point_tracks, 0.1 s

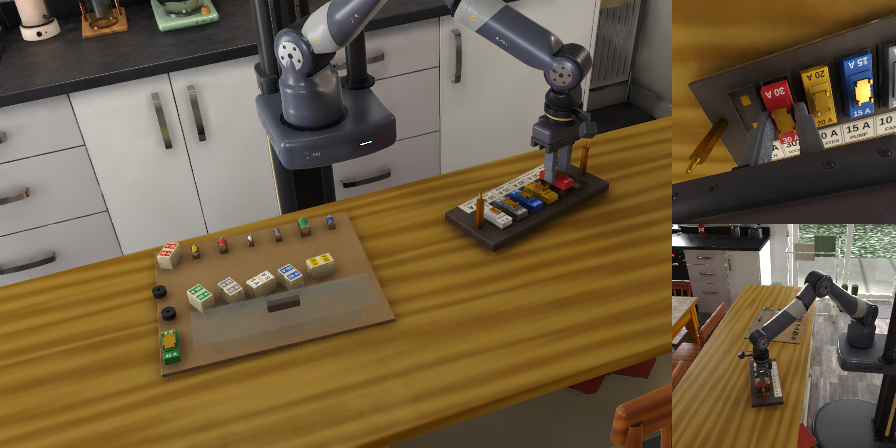R 438 -102 1383, 9 81 58, -83 38 -40, 25. Base. Camera 823, -9 -81 -58
0: (561.3, 117.6, 1.313)
1: (563.3, 167.9, 1.392)
2: (547.4, 175.8, 1.374)
base: (0.000, 0.000, 0.000)

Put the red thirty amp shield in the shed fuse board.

0: (560.7, 122.1, 1.320)
1: (558.6, 174.0, 1.394)
2: (551.4, 177.6, 1.386)
